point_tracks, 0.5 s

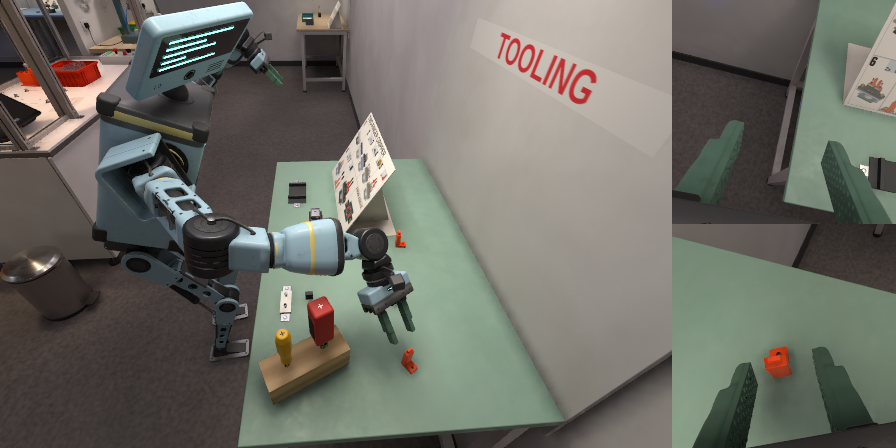R 143 236 685, 37 93 8, -81 36 -47, 42. L -231 -579 1264, 64 54 55, 9 66 -75, 58. Base. Camera 1590, 1 -75 -66
0: (380.7, 280.6, 0.676)
1: (409.9, 323.5, 0.700)
2: (389.9, 338.1, 0.671)
10: (254.7, 55.0, 1.198)
11: (277.5, 82.9, 1.234)
12: (278.4, 76.8, 1.293)
base: (0.000, 0.000, 0.000)

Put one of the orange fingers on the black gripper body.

0: (383.5, 285.6, 0.670)
1: (414.1, 328.4, 0.692)
2: (394.3, 343.7, 0.663)
10: (254.7, 55.0, 1.198)
11: (277.5, 82.8, 1.235)
12: (278.4, 76.8, 1.293)
